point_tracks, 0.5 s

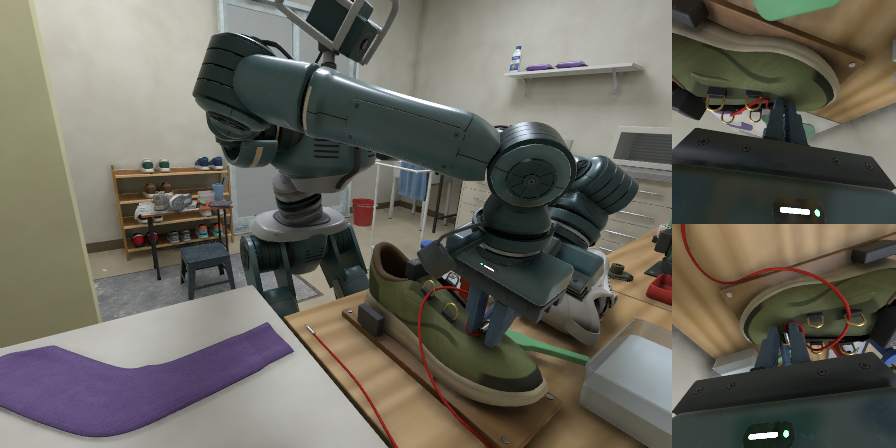R 179 125 385, 7 85 52, -55 -41 73, 16. L 207 121 406, -59 81 1, 55 42 -72, 5. Base. Camera 1129, 5 -95 -31
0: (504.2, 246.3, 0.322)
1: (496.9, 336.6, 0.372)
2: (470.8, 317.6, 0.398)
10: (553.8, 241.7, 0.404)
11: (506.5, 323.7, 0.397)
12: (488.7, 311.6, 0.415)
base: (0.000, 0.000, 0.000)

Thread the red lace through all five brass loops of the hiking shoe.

0: (511.4, 228.9, 0.316)
1: (508.9, 318.5, 0.370)
2: (481.8, 300.6, 0.396)
10: (566.6, 225.3, 0.403)
11: (519.3, 307.9, 0.405)
12: (504.6, 298.7, 0.420)
